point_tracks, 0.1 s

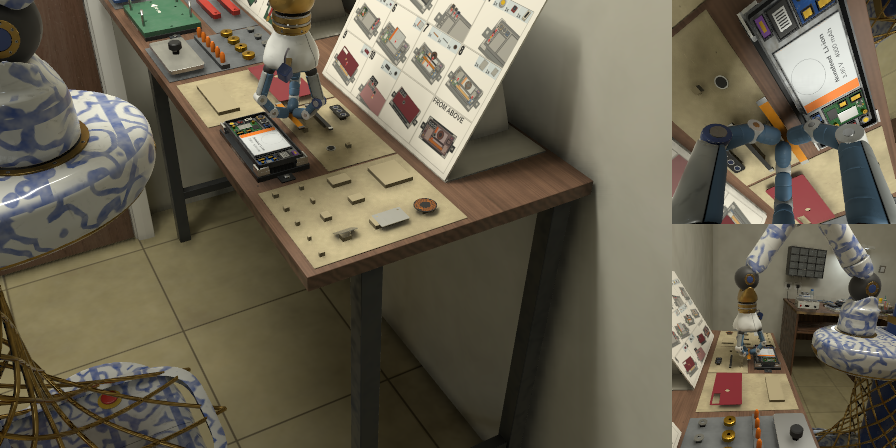R -74 -179 1253, -4 82 57, -83 -34 43, 8, tips 0 -13 132, 11 6 132, -10 5 132. Base. Camera 1436, -2 -80 -60
0: (290.5, 45.7, 1.184)
1: (297.1, 117.2, 1.247)
2: (283.5, 112.5, 1.259)
3: (0.000, -0.013, 0.132)
4: (0.011, 0.006, 0.132)
5: (-0.010, 0.005, 0.132)
base: (0.000, 0.000, 0.000)

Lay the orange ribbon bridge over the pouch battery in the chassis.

0: (275.1, 51.7, 1.158)
1: (280.6, 124.4, 1.221)
2: (268.4, 119.9, 1.232)
3: (0.000, -0.012, 0.131)
4: (0.009, 0.005, 0.131)
5: (-0.008, 0.004, 0.131)
